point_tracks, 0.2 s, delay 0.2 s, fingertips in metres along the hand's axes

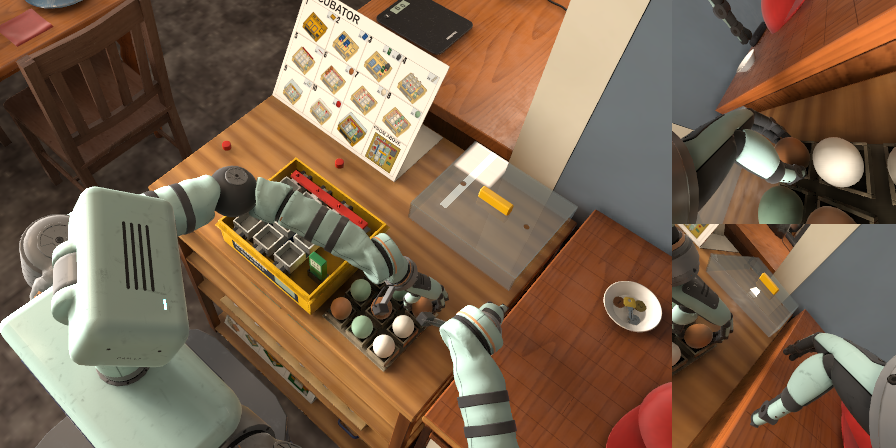R 253 194 1073, 0 55 84, 68 -61 40, 81, tips 12 -9 103, 18 87 105, 3 88 105. L 175 167 1222, 0 55 84, -100 1 -1, 37, tips 12 -13 105, 18 -64 106, 4 -63 106. Base. Camera 1999, 0 -55 -84
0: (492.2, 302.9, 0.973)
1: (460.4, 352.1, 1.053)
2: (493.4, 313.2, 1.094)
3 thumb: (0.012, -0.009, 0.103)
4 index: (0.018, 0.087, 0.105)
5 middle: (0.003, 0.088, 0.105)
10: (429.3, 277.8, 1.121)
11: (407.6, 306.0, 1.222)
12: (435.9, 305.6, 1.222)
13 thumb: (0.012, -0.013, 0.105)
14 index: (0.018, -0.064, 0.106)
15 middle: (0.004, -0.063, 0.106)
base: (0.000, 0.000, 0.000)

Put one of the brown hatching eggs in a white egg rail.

0: (492.1, 302.8, 0.973)
1: (460.4, 352.1, 1.053)
2: (493.4, 313.2, 1.094)
4 index: (0.018, 0.087, 0.104)
10: (429.5, 276.5, 1.118)
11: (411.6, 304.8, 1.218)
12: (432.1, 304.5, 1.218)
13 thumb: (0.013, -0.024, 0.103)
14 index: (0.018, -0.057, 0.104)
15 middle: (0.004, -0.059, 0.105)
